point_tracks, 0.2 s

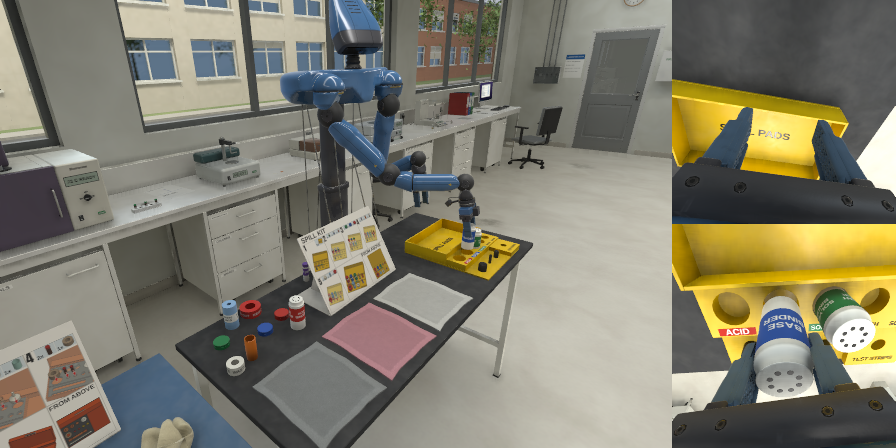R 588 35 1652, 20 94 27, 56 -34 75, 52. L 431 -107 1903, 14 95 29, 68 -31 67, 66. Base. Camera 832, -3 -92 -39
0: (466.4, 204.9, 1.620)
1: (466.8, 234.1, 1.625)
2: (471.6, 228.2, 1.680)
10: (418.8, 178.5, 1.867)
11: (424.9, 199.6, 1.931)
12: (416.0, 204.1, 1.874)
base: (0.000, 0.000, 0.000)

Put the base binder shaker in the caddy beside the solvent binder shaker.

0: (466.0, 208.3, 1.625)
1: (466.7, 237.0, 1.633)
2: (471.1, 231.6, 1.683)
10: (418.5, 178.6, 1.869)
11: (424.3, 199.7, 1.933)
12: (415.4, 204.2, 1.876)
